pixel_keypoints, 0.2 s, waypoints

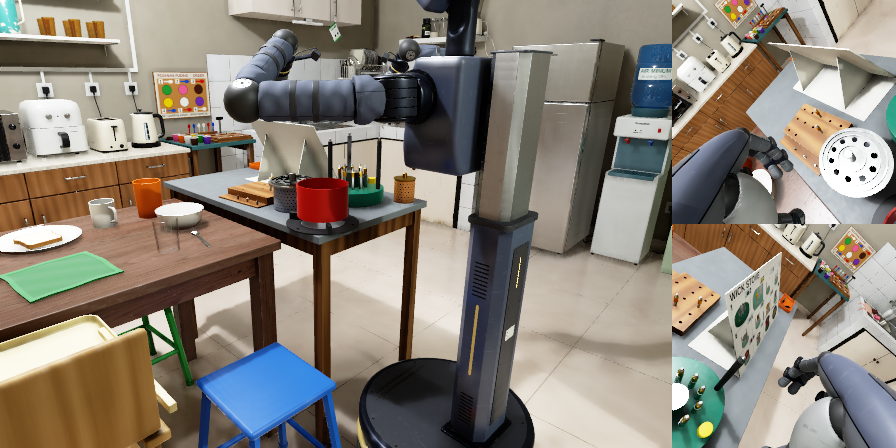R 164 -426 1632, -1 95 31, -68 -23 69, 65, tips 15 7 124, 23 87 125, 7 86 125, -10 40 66, -22 39 60. L -174 -336 1361, 0 95 32, 46 28 -84, 40, tips 14 -20 124, 24 -74 125, 6 -74 125, -10 -40 66, -22 -39 59. Base. Camera 1248, 0 -95 -32

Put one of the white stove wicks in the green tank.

R545275499552327499535325499t500500500i500500500m500500500r500500499l500500500 L441274499446336502440334496t500500500i500500500m500500500r500500500l500500500 B504500449
